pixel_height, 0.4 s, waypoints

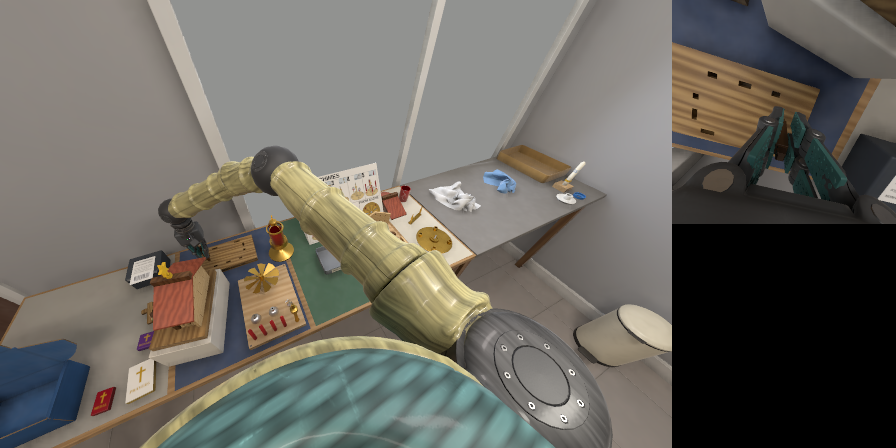R -554 748 564, -1 100 0, -91 -1 -42, 13. Base. Camera 826, 0 72 70, 100 0 0

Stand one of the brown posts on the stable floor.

R203253069500500500488 B500500500
